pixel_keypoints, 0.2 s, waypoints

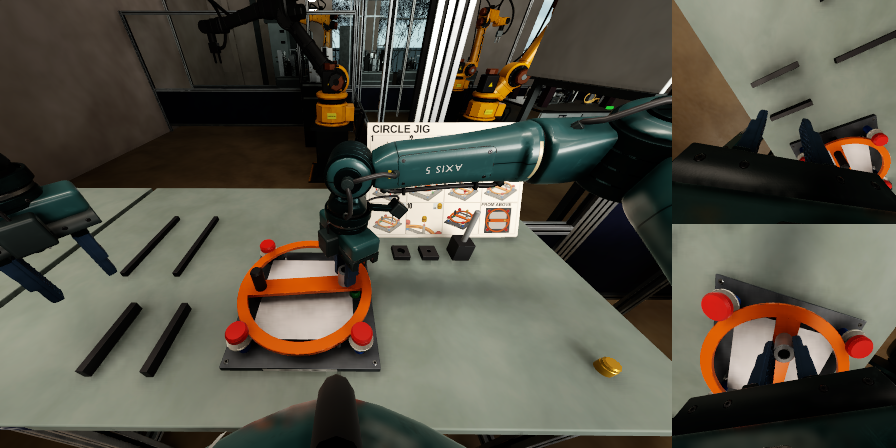R 17 93 423, -1 79 62, 49 54 -69, 25. L -349 74 306, 0 79 61, 61 -48 63, 46. Base. Head 0 38. Camera 1264, 0 -79 -61

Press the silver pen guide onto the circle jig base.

R509494493505564475511575515 L166467500 B500500500 E501500
